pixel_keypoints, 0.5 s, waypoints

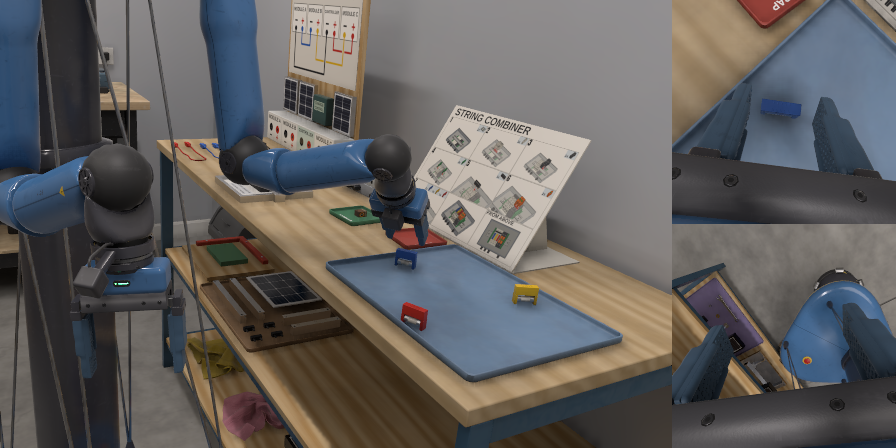R -241 165 767, 1 97 25, -99 4 -10, 94. L 135 17 1217, 22 56 80, 90 20 -39, 53. Base. Camera 472, 8 -94 -32

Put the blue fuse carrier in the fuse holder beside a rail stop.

R290561500 L562476517589536516554523516 B500500500
